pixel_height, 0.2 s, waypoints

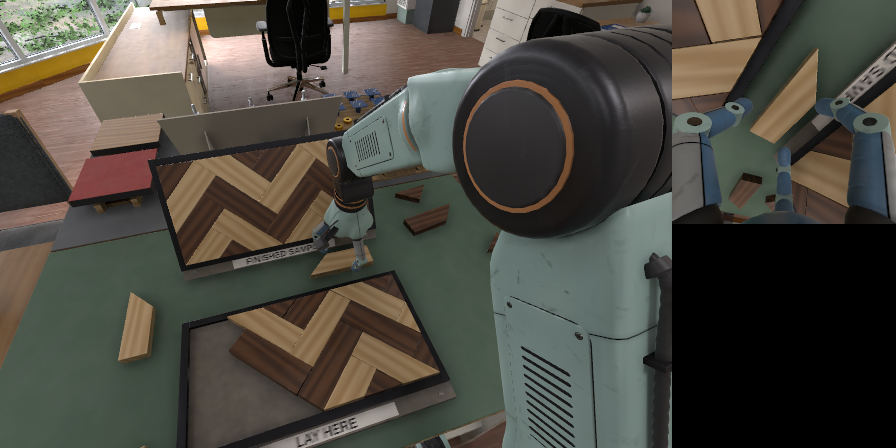R 22 542 439, -3 100 5, -42 -6 91, 80, tips 0 -48 146, 41 24 146, -41 24 146. Base. Camera 601, 0 72 69, 100 0 0

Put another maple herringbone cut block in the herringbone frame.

R349247045503517500501t500500500i500500500m500500500 B500500500
